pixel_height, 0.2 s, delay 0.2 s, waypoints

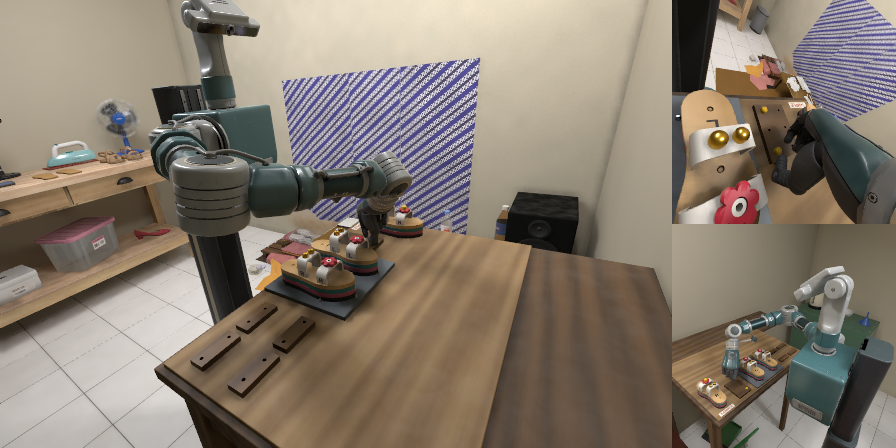R 51 355 708, 0 100 5, -19 -5 98, 10, tips 17 29 106, 17 65 108, 7 44 74, -10 40 66, -22 39 60. Base. Camera 390, -3 39 92, 100 9 0

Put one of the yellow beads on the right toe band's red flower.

R368246017500500500499t500500500i500500500m500500499r500500500l501500500 B500500500
